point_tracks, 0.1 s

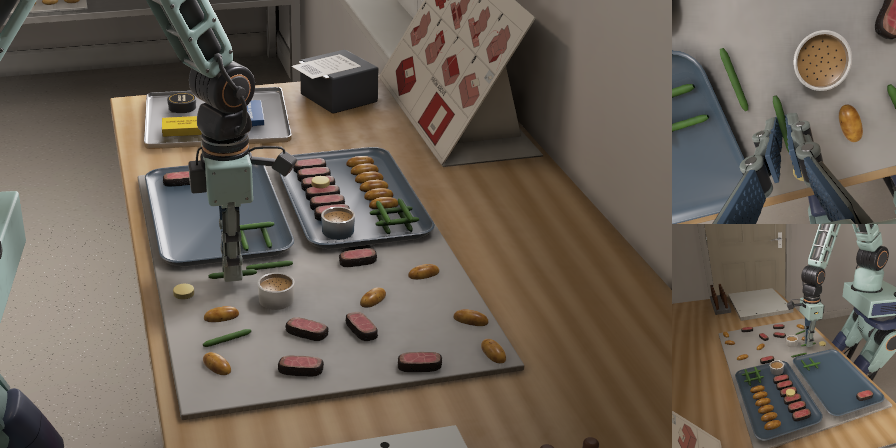R -149 59 1608, 0 87 50, 19 49 -85, 8. Base. Camera 894, 0 -87 -50
0: (227.0, 190.0, 1.548)
1: (229.9, 258.7, 1.620)
2: (232.1, 269.0, 1.596)
base: (0.000, 0.000, 0.000)

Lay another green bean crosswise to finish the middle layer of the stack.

0: (229.0, 168.9, 1.547)
1: (231.8, 238.7, 1.618)
2: (234.2, 248.6, 1.594)
